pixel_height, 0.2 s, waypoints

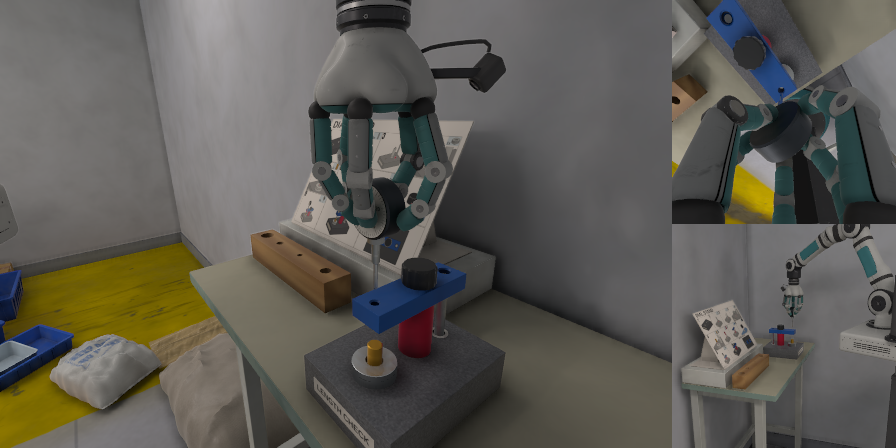R 31 92 313, 0 100 0, -80 0 -60, 17, tips 0 -23 147, 33 -11 146, 8 11 146, -7 10 146, -33 -11 146. Camera 342, -1 32 95, 100 2 0

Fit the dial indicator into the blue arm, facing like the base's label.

R369221237498500497485t500514493i481505492m498487493r504485492l518503493
